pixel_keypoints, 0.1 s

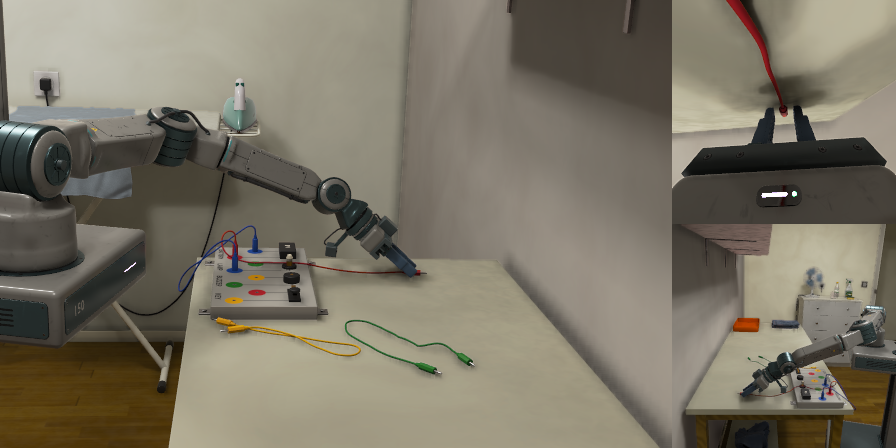R 153 91 1883, 73 66 15, 4 -26 97, 26. Camera 605, 4 -96 -27

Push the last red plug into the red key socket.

R530508500572567507571563494
